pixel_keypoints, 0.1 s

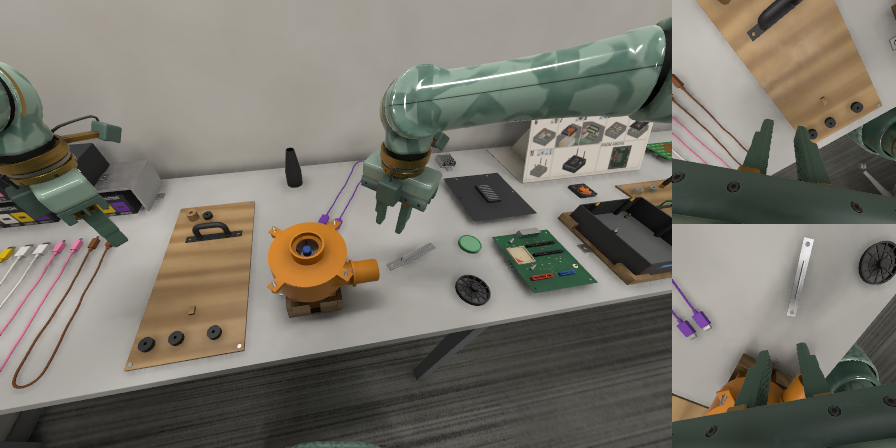R 101 -5 463, 2 67 74, 80 43 -42, 29. L -358 14 401, 1 68 74, 78 46 -43, 25. Base. Head 0 48. Camera 1291, 0 -67 -74

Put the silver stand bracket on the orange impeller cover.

R581415530557485525575503524 B500500500
